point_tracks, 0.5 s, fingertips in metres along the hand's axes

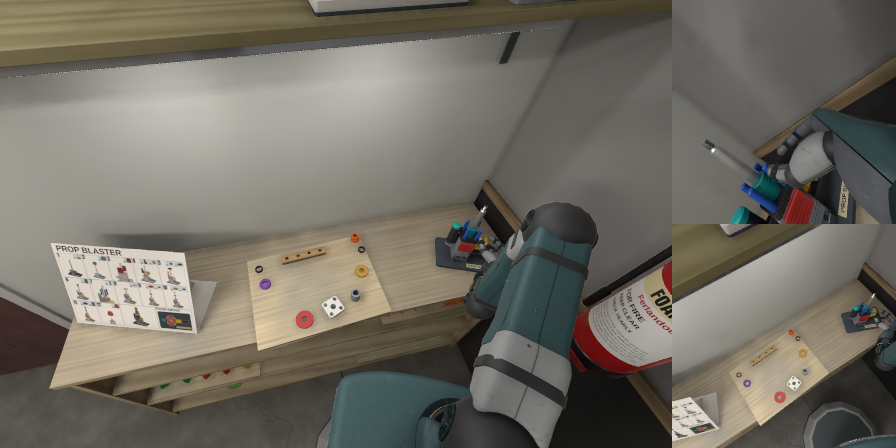R 476 50 918, -10 -73 68, 99 -3 11, 9, tips 15 30 124, 16 64 126, 7 44 74. Base. Head 11 51. Camera 927, 0 -63 -78
0: (505.0, 271.2, 0.837)
1: (482.1, 239.2, 0.917)
2: (490.7, 238.9, 0.920)
3 thumb: (0.015, 0.030, 0.124)
4 index: (0.016, 0.064, 0.126)
5 middle: (0.007, 0.044, 0.074)
base: (0.000, 0.000, 0.000)
head: (0.189, 0.895)

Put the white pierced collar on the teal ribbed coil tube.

0: (504.1, 272.4, 0.832)
1: (479.0, 240.7, 0.912)
2: (491.0, 240.2, 0.917)
3 thumb: (0.015, 0.019, 0.124)
4 index: (0.016, 0.075, 0.126)
5 middle: (0.006, 0.044, 0.074)
